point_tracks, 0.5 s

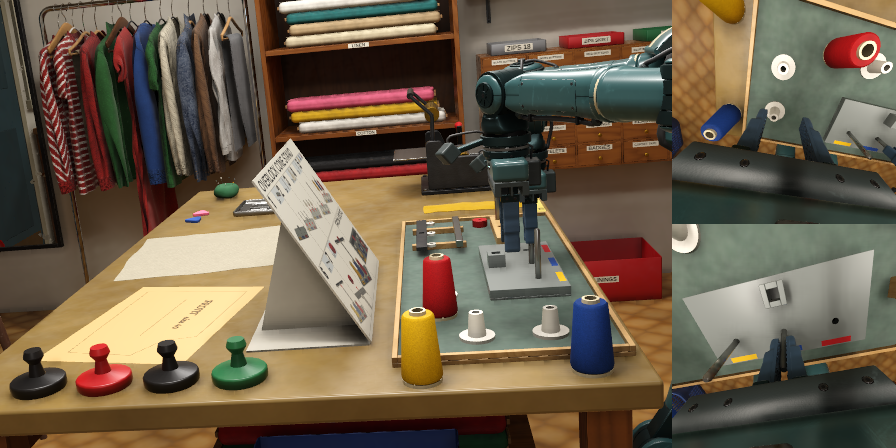R 345 20 1455, 10 97 24, 9 -25 97, 9. L 250 20 1179, 9 97 23, 10 -24 97, 46. Base. Camera 476, -10 -97 -24
0: (526.7, 167.5, 1.426)
1: (530.9, 236.3, 1.441)
2: (528.6, 232.0, 1.469)
10: (505.4, 154.7, 1.151)
11: (506.8, 231.5, 1.211)
12: (511.7, 243.4, 1.147)
base: (0.000, 0.000, 0.000)

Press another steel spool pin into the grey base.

0: (527.3, 177.2, 1.430)
1: (530.9, 245.0, 1.449)
2: (529.3, 242.0, 1.468)
10: (505.1, 154.7, 1.151)
11: (506.5, 231.5, 1.211)
12: (511.4, 243.4, 1.147)
